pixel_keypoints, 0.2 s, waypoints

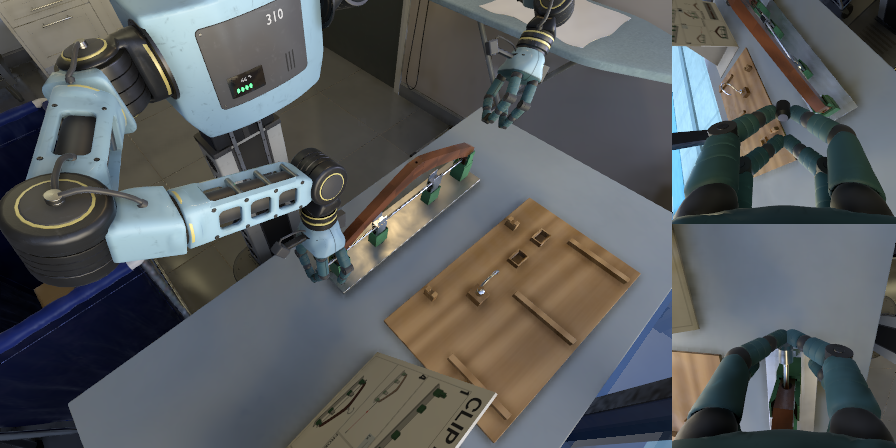R -28 89 675, 0 73 69, -64 -53 56, 0, tips 19 -2 131, 19 8 131, -19 36 131, -19 -37 131. L 334 -218 730, -35 89 29, -9 -34 93, 10, tips 19 12 131, 19 -14 131, -19 -5 130, -19 5 130. Base. Camera 682, -4 -56 -83

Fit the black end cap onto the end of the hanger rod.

R486498500491570503484560502t500511494i500483492m500500500r500500500 L693274580658350556664353573t500489496i500517492m500513494r500487494 B500500500
